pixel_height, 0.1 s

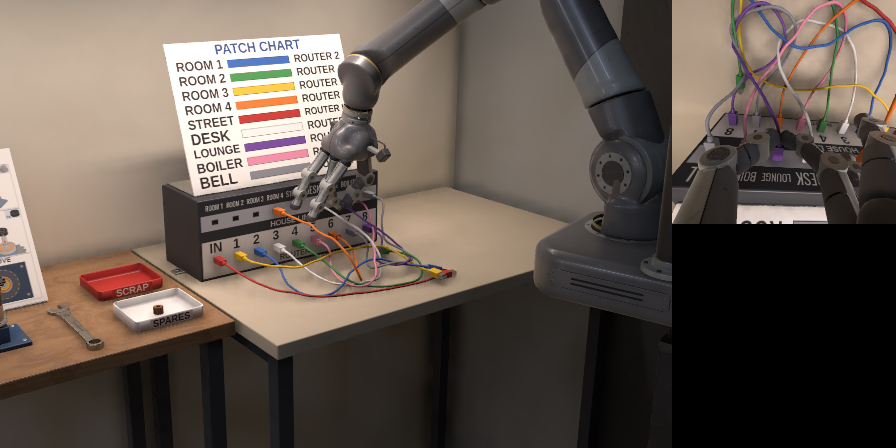R 11 476 1711, -16 98 14, -77 -3 -64, 0, tips 0 -18 175, 30 99 175, 0 4 176, -30 94 177. Base. Camera 604, 0 29 96, 100 0 0

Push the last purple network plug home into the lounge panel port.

R341200128500500500500t500514494i500510494m500483488r500511494
